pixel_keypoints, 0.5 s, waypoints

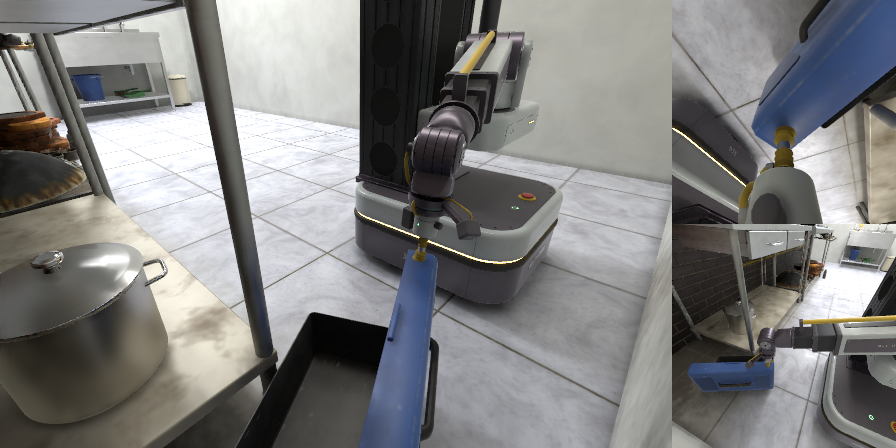R 148 63 593, -3 89 46, -80 26 -54, 0. Camera 669, -3 -88 -47

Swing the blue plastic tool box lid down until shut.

R509459596532545552525552556
